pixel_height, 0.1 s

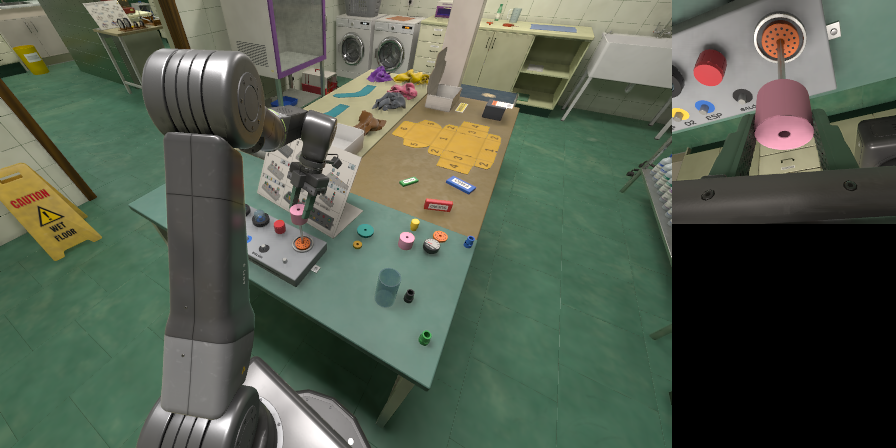R -103 507 561, -29 91 -28, 70 0 -72, 46. Base. Head -52 45. Camera 696, 0 71 71, 100 0 0

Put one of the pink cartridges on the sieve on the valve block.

R300218152500500500494
